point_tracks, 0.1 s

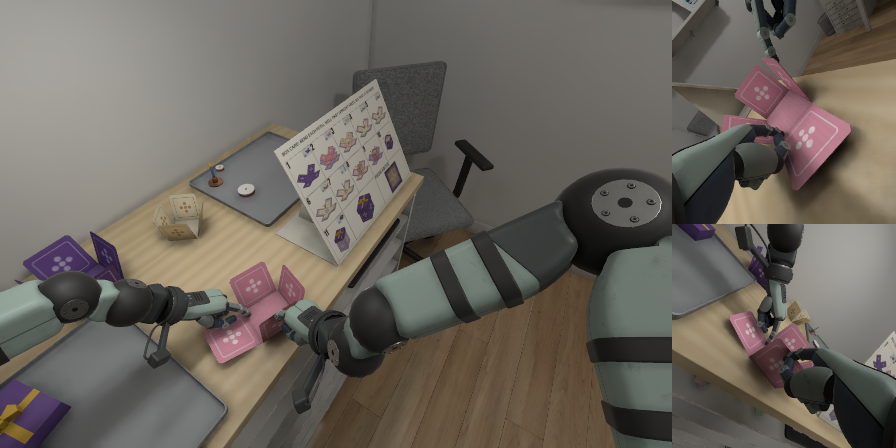R -62 200 563, -9 61 79, -64 -64 42, 0, tips 28 66 79, 24 93 102, 5 34 54, -8 31 49. L -233 205 644, 1 69 72, -79 45 -42, 0, tips 28 -65 79, 24 -94 101, 4 -34 54, -8 -31 50. Base. Camera 612, 0 -70 -72
0: (300.2, 309.3, 0.469)
1: (303.6, 340.7, 0.559)
2: (296.8, 331.7, 0.567)
3: (0.028, 0.066, 0.079)
4: (0.024, 0.093, 0.102)
5: (0.005, 0.034, 0.054)
6: (-0.008, 0.031, 0.049)
10: (201.4, 292.4, 0.558)
11: (215.0, 327.2, 0.640)
12: (224.3, 321.4, 0.648)
13: (0.028, -0.065, 0.079)
14: (0.024, -0.094, 0.101)
15: (0.004, -0.034, 0.054)
16: (-0.008, -0.031, 0.050)
base: (0.000, 0.000, 0.000)

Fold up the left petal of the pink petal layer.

0: (286.8, 294.4, 0.494)
1: (291.9, 326.6, 0.584)
2: (285.9, 318.0, 0.593)
3: (0.027, 0.065, 0.079)
4: (0.024, 0.092, 0.102)
5: (0.005, 0.033, 0.054)
6: (-0.008, 0.032, 0.050)
10: (202.3, 293.2, 0.559)
11: (215.3, 328.0, 0.641)
12: (224.6, 322.3, 0.649)
13: (0.028, -0.065, 0.080)
14: (0.025, -0.092, 0.103)
15: (0.004, -0.033, 0.054)
